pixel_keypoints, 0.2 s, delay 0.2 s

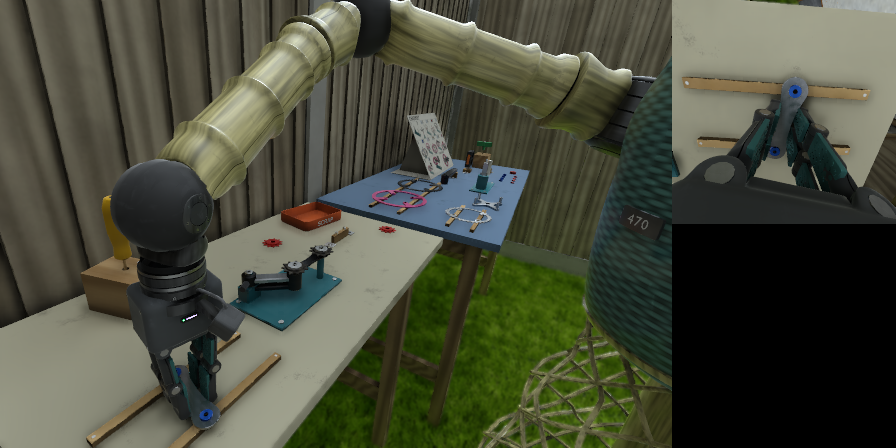R -177 196 412, -6 92 38, -70 23 -68, 19. Camera 369, 6 -92 -38

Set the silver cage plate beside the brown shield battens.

R342617501374724511332760490
